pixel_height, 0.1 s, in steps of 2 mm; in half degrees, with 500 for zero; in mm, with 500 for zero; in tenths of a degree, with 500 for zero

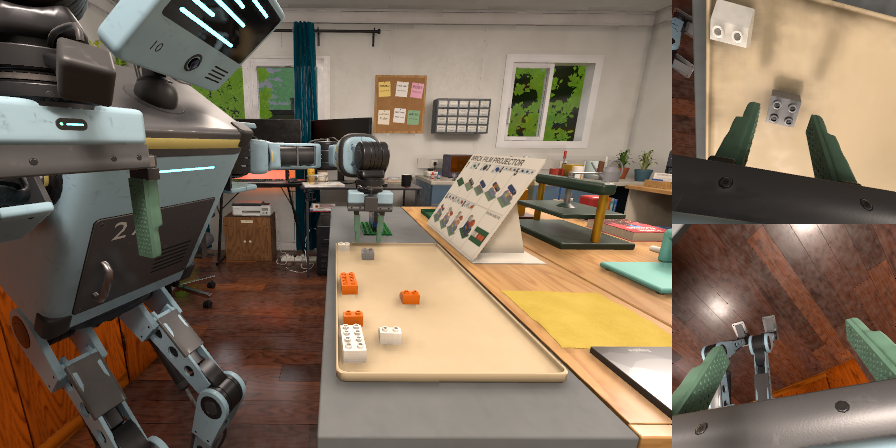R -203 95 243, 0 100 1, -41 0 -91, 110. L 85 236 813, -1 100 0, 100 1 -1, 45. Base. Camera 1097, 0 24 97, 100 -1 0

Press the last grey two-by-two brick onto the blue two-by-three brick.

R078263501 L367238429500500500500
